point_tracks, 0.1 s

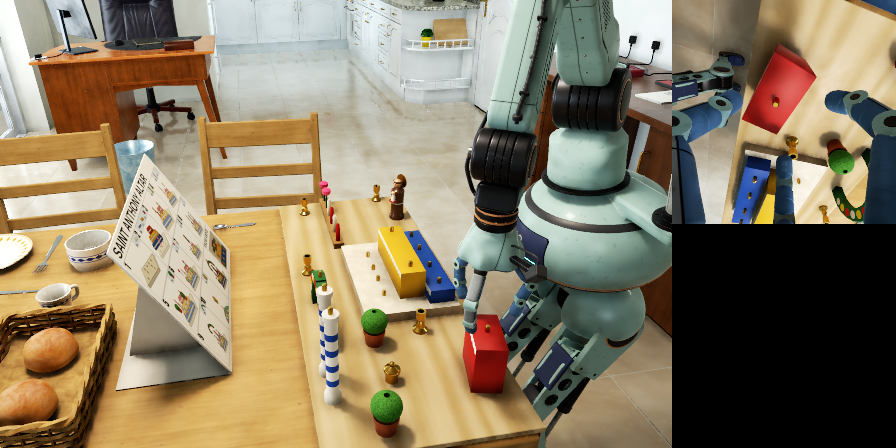R 231 131 844, 2 88 47, -100 -1 6, 82, tips 0 -49 147, 42 24 147, -42 25 147. Base. Camera 663, -2 -88 -47
0: (491.3, 240.4, 0.788)
1: (515.3, 307.4, 0.841)
2: (449.6, 305.9, 0.847)
3: (0.000, -0.049, 0.147)
4: (0.042, 0.024, 0.147)
5: (-0.042, 0.025, 0.147)
base: (0.000, 0.000, 0.000)

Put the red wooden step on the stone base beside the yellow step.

0: (491.2, 241.0, 0.788)
1: (515.3, 307.9, 0.841)
2: (449.4, 306.4, 0.848)
4: (0.042, 0.025, 0.147)
5: (-0.042, 0.025, 0.146)
